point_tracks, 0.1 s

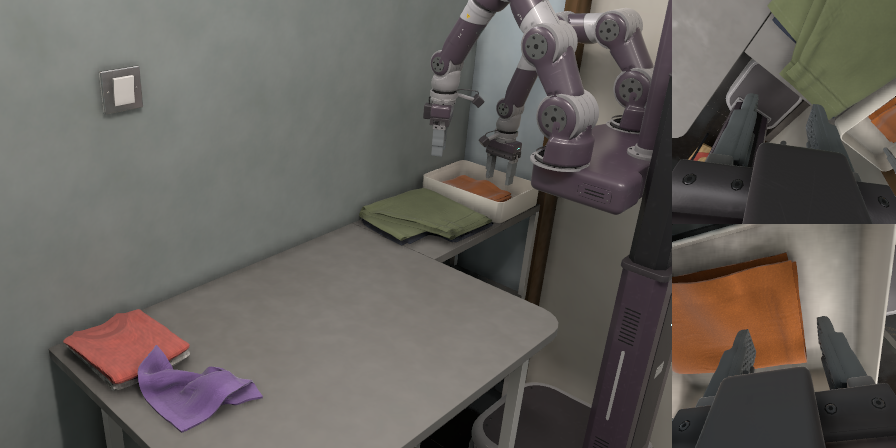R 507 -145 2190, -4 90 44, 68 35 -65, 62. L 269 -199 1849, -3 90 43, 26 -41 87, 49. Base. Camera 1667, 2 -90 -43
0: (504.1, 139.5, 2.137)
1: (487.7, 172.3, 2.216)
2: (509.5, 180.3, 2.163)
10: (442.1, 102.2, 1.798)
11: (439.5, 142.8, 1.880)
12: (436.0, 151.1, 1.819)
base: (0.000, 0.000, 0.000)

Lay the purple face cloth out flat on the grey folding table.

0: (506.7, 130.2, 2.119)
1: (490.0, 163.6, 2.198)
2: (512.1, 171.5, 2.145)
10: (442.1, 102.2, 1.797)
11: (439.5, 142.8, 1.879)
12: (436.0, 151.1, 1.819)
